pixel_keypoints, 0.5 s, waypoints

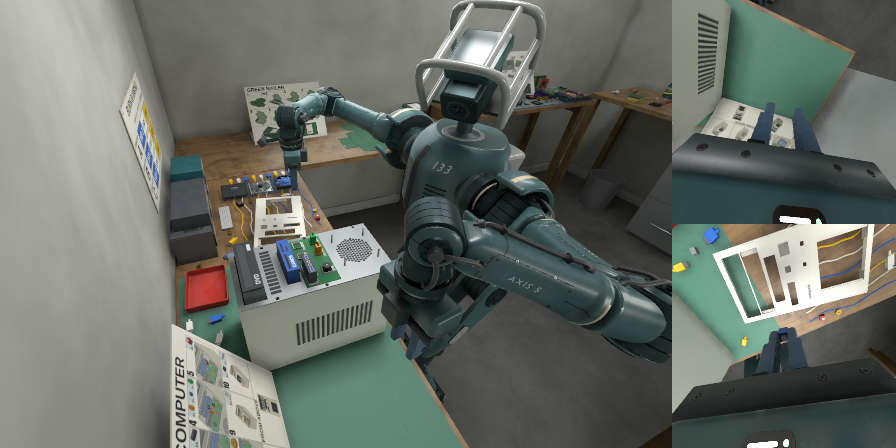R -131 -129 1035, -1 79 61, -14 -61 78, 12. L 104 174 490, -2 79 61, 49 54 -69, 27. Base. Camera 759, 2 -80 -60

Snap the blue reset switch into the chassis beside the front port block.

R457399290461466308459459304 L582591500 B500500500
